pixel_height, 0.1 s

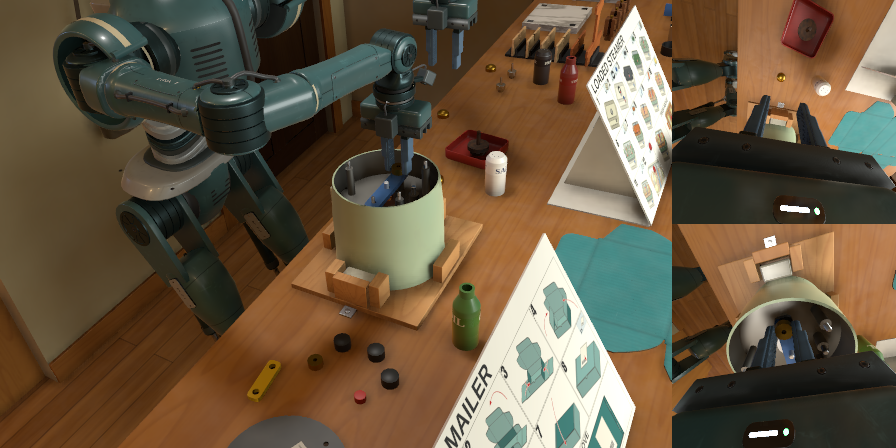R 51 594 956, 0 100 0, 86 0 -51, 22. L 163 506 1182, 0 100 1, 86 0 -51, 38. Base. Camera 761, -6 60 80, 100 10 0

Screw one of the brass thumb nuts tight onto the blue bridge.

R397164166500561500478 L444059255 B500500500
